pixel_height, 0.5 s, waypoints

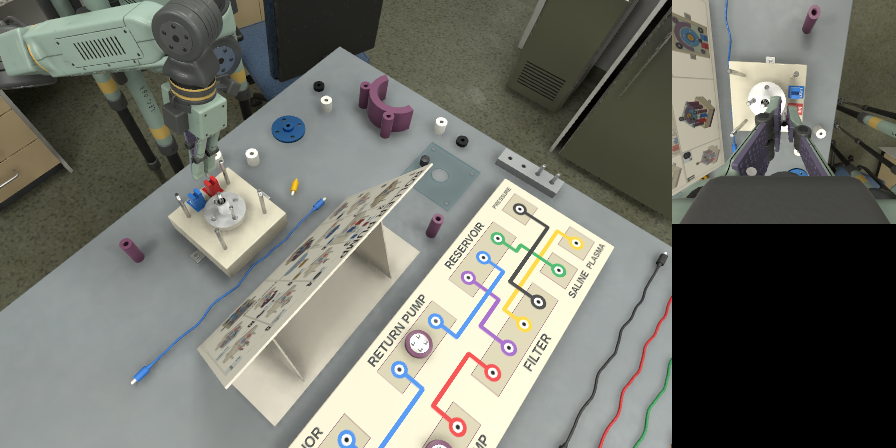R -219 601 437, -16 97 -17, -78 -2 62, 7. Base. Camera 783, 2 88 47, 100 -3 0

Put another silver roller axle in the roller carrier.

R202202136496520501493 B500500500
